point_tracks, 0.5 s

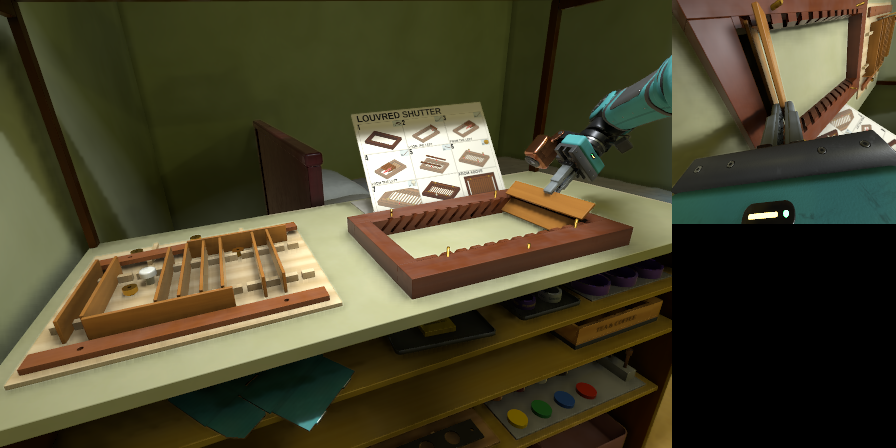R 505 -78 826, -62 78 8, -72 -53 -44, 5. Base. Camera 346, -7 -93 -37
0: (585.8, 148.9, 0.817)
1: (553.6, 192.8, 0.832)
2: (548.7, 186.7, 0.821)
base: (0.000, 0.000, 0.000)

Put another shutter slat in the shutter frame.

0: (583.2, 151.1, 0.815)
1: (550.2, 194.4, 0.830)
2: (546.3, 189.5, 0.821)
